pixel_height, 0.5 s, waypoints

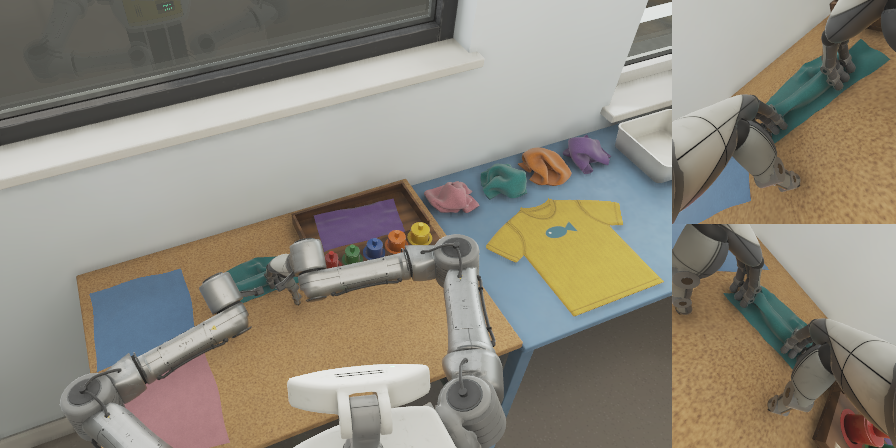R -156 1316 988, 5 100 -6, -67 8 74, 75, tips 11 5 134, 25 97 136, 7 97 135, -11 97 132. L -294 1319 924, 4 100 -7, 38 -8 -92, 75, tips 11 -5 134, 25 -96 135, 6 -97 135, -12 -97 132. Base. Camera 1338, -1 73 68, 100 2 0

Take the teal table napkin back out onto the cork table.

R285294020500500500499t500500500i500500500m500500500r500500500 L230316016499500499501t500501500i499499500m500500501r500500501 B500500500
